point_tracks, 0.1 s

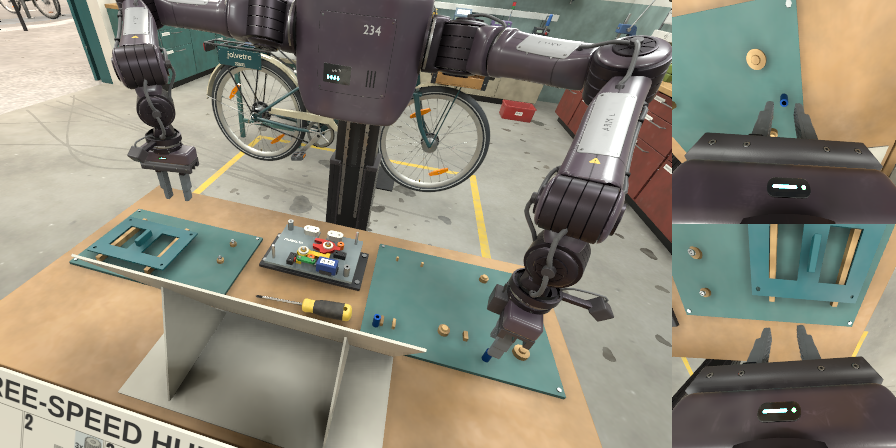R -380 -73 782, -8 79 61, -99 -12 1, 36. L 285 208 572, -9 79 61, -47 51 -72, 29. Base. Camera 548, 8 -79 -61
0: (165.5, 146.6, 0.708)
1: (188.8, 194.2, 0.782)
2: (165.8, 191.5, 0.782)
10: (526.8, 297.2, 0.498)
11: (494.9, 352.2, 0.554)
12: (497.8, 330.7, 0.589)
base: (0.000, 0.000, 0.000)

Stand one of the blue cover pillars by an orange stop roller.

0: (165.4, 146.6, 0.708)
1: (188.7, 194.2, 0.782)
2: (165.8, 191.5, 0.782)
10: (525.9, 296.7, 0.499)
11: (494.0, 351.8, 0.554)
12: (497.0, 330.2, 0.590)
